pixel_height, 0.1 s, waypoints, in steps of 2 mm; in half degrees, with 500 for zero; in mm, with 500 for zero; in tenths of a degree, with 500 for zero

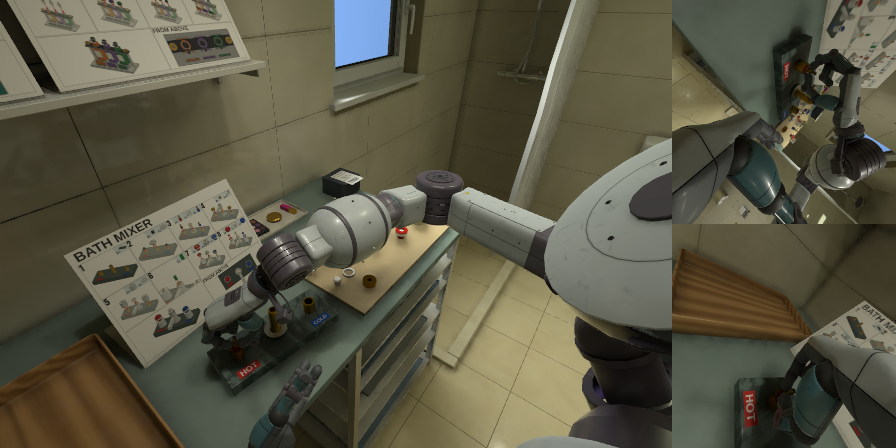R -230 634 473, -7 100 5, -99 -6 -11, 1, tips 24 41 134, 27 70 136, 9 55 85. L -59 532 334, 51 -52 68, 4 -78 -63, 119, tips 21 14 152, 30 -130 154, 6 -130 154. Base. Camera 1504, -1 56 83, 100 1 0

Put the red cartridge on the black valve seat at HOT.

R233342438500500501501t500500500i500501499m500500500 L304375486501499500500t500500500 B500500500
